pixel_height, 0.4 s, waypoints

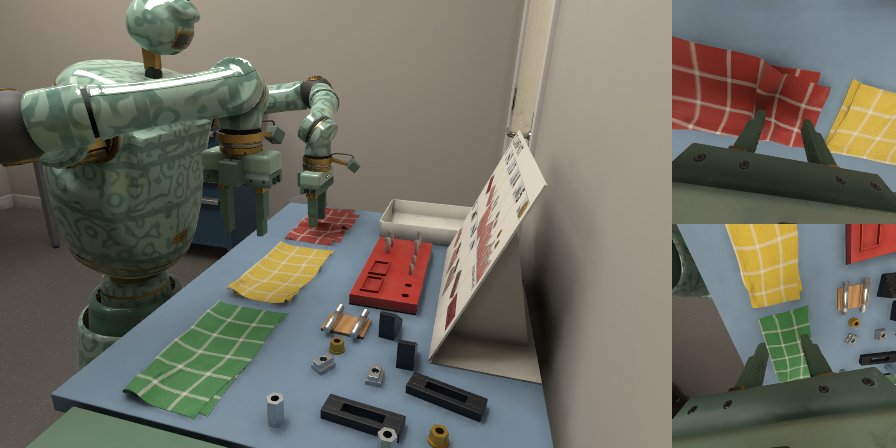R -140 269 692, 0 100 0, 96 0 -29, 46. L -38 387 1055, 0 100 -1, -29 -1 -96, 50. Base. Camera 430, 1 36 93, 100 -2 0

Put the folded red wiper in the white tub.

R263217142501500500500 L317206060500537500500 B500500500
